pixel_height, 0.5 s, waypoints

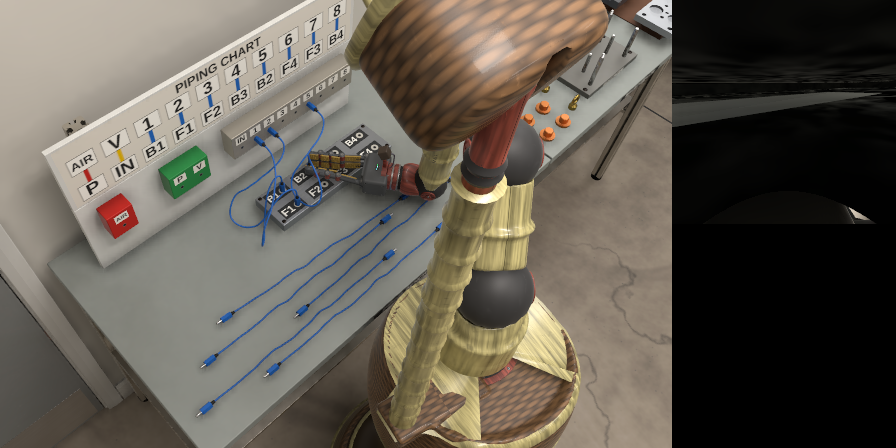R -20 1234 1011, -98 3 19, -19 2 -98, 23. Base. Camera 1287, 2 83 56, 100 -2 0

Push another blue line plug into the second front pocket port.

R347151124495472481500
